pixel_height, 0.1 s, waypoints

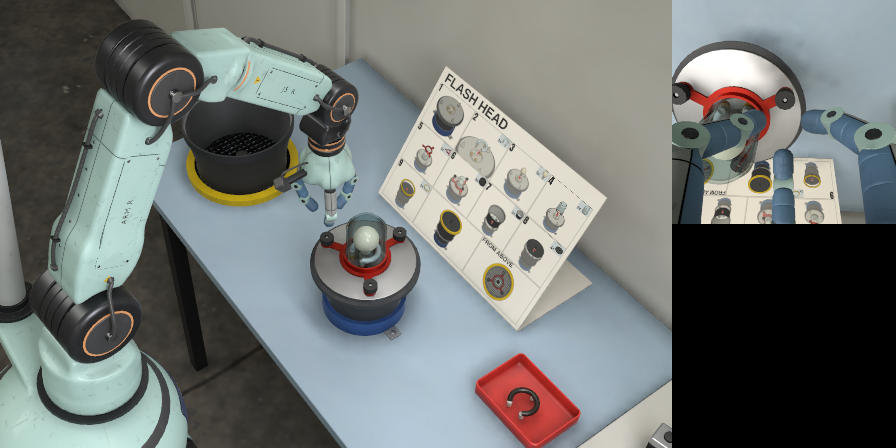R -15 1184 1081, 0 100 0, -14 0 99, 33, tips 0 -25 147, 21 12 146, -21 12 146. Base. Camera 1408, 0 75 66, 100 0 0

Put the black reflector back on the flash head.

R322191250500500500549t500470500i526515500m474515500 B500500500
